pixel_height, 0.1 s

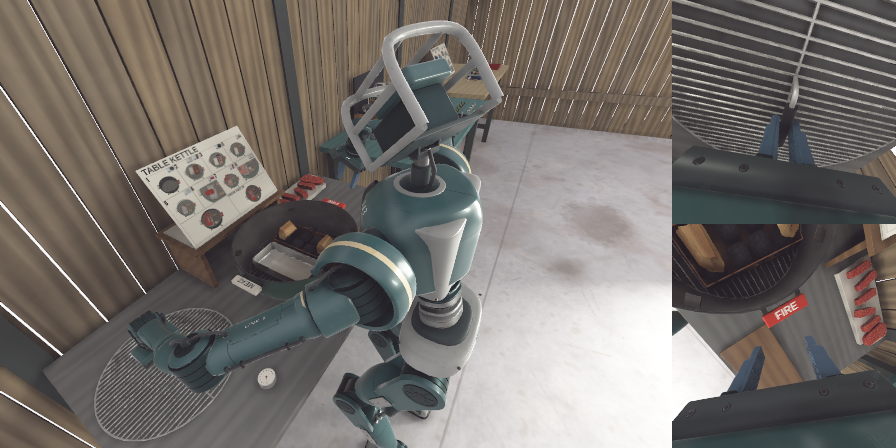R 1 551 980, -25 95 16, -65 -29 70, 57. L -565 817 463, -26 95 15, -52 0 -85, 14. Base. Camera 856, -4 61 79, 100 7 0

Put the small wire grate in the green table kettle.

R345179305 L162353054500500500487 B500500500
